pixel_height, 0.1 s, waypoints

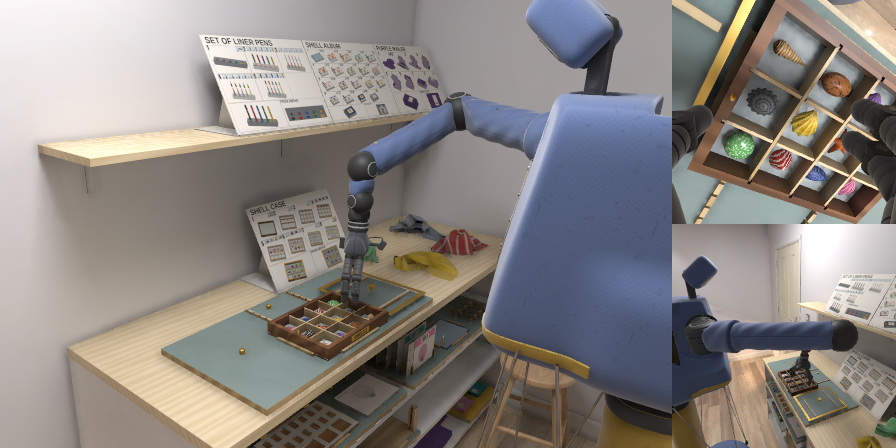R 72 663 1453, -4 99 -14, -16 -15 -97, 115, tips 0 -72 177, 15 66 178, -15 64 178. Base. Camera 772, 1 30 95, 100 -3 0

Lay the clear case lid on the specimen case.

R359281110507457500470t500513500i500481500m500480500 B500500500
